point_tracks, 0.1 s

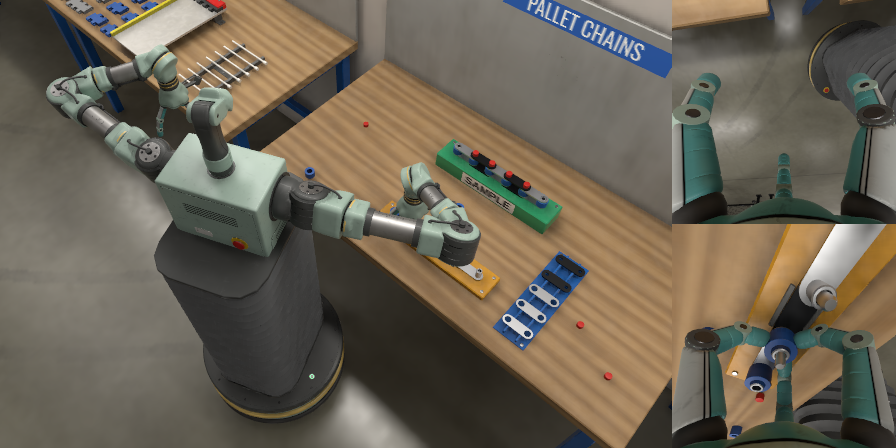R 229 7 1725, 4 55 84, -70 61 -37, 27, tips 0 -25 132, 17 10 132, -17 11 132. L -494 -333 1803, 4 56 83, 93 27 -23, 142, tips 0 82 147, 71 -41 147, -71 -41 147. Base. Camera 2294, -4 -56 -83
0: (412.1, 202.8, 1.625)
1: (414.3, 220.6, 1.734)
2: (404.2, 230.0, 1.716)
3: (0.000, -0.025, 0.132)
4: (0.017, 0.010, 0.132)
5: (-0.017, 0.011, 0.132)
10: (171.2, 91.3, 1.704)
11: (203.8, 125.4, 1.784)
12: (160.0, 113.7, 1.822)
13: (0.000, 0.082, 0.147)
14: (0.071, -0.041, 0.147)
15: (-0.071, -0.041, 0.147)
base: (0.000, 0.000, 0.000)

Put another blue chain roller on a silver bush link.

0: (412.2, 202.6, 1.624)
1: (414.6, 220.2, 1.734)
2: (404.1, 230.0, 1.716)
3: (0.000, -0.027, 0.132)
4: (0.018, 0.011, 0.132)
5: (-0.019, 0.012, 0.132)
10: (171.2, 91.3, 1.704)
11: (203.8, 125.4, 1.784)
12: (160.0, 113.7, 1.821)
